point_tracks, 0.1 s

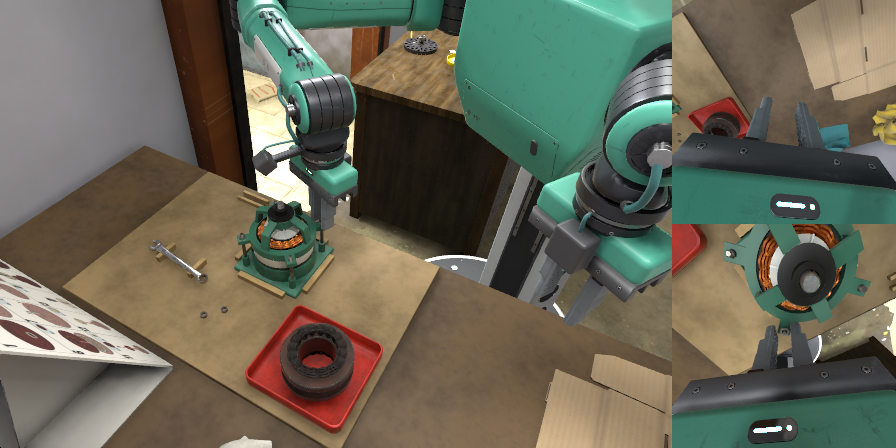R -23 -11 772, -2 71 70, -63 -55 54, 17. L 232 77 482, -1 72 70, 46 62 -63, 30. Base. Camera 1446, 2 -72 -69
0: (321.5, 156.9, 0.688)
1: (328.2, 222.5, 0.762)
2: (314.5, 210.3, 0.782)
10: (610.0, 211.9, 0.399)
11: (580.0, 315.8, 0.466)
12: (542.8, 280.8, 0.498)
base: (0.000, 0.000, 0.000)

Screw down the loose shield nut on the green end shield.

0: (321.0, 156.8, 0.687)
1: (328.7, 219.1, 0.767)
2: (313.4, 213.3, 0.776)
10: (610.3, 211.6, 0.398)
11: (580.2, 315.7, 0.466)
12: (543.0, 280.6, 0.498)
